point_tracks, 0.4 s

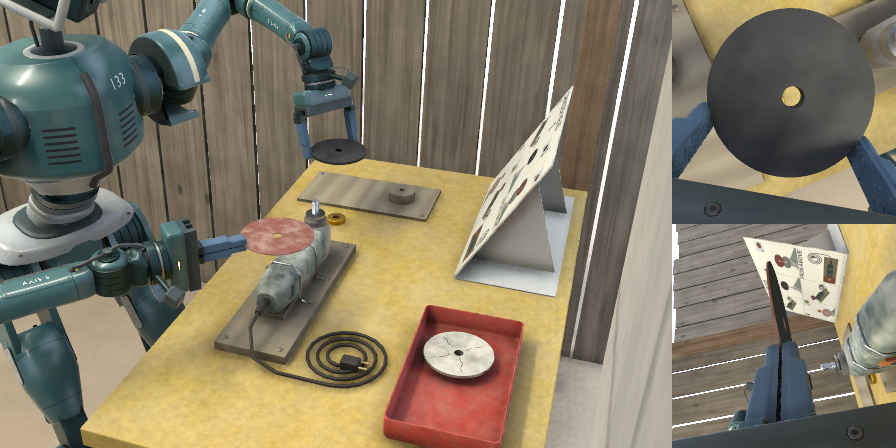R -161 32 1324, 90 -21 38, -1 87 49, 0. L -12 -161 1660, 16 95 28, -81 29 -51, 104. Base. Camera 858, 0 -87 -49
0: (165.5, 258.8, 1.279)
1: (236.9, 237.2, 1.319)
2: (237.6, 247.9, 1.329)
10: (319.6, 87.1, 1.627)
11: (304.3, 152.3, 1.628)
12: (353.2, 138.0, 1.692)
base: (0.000, 0.000, 0.000)

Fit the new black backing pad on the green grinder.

0: (165.5, 258.9, 1.279)
1: (236.9, 237.3, 1.319)
2: (237.6, 247.8, 1.329)
10: (312.4, 101.4, 1.553)
11: (290.0, 166.4, 1.565)
12: (344.9, 159.2, 1.597)
